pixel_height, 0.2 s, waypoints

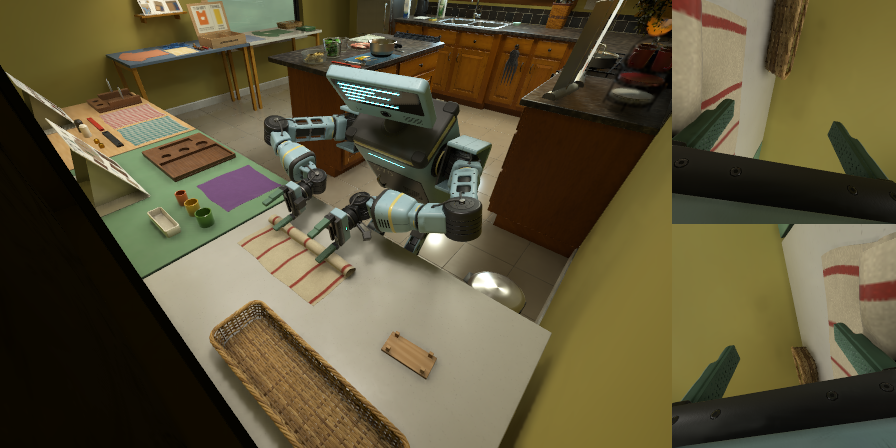R -218 639 802, -69 17 -71, 12 99 12, 108. L -65 640 652, -68 18 -71, -12 -98 -13, 107. Base. Camera 737, -1 65 76, 100 1 0

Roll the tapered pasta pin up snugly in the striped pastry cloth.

R261223089501500500502 L304257088501500499503 B500500500
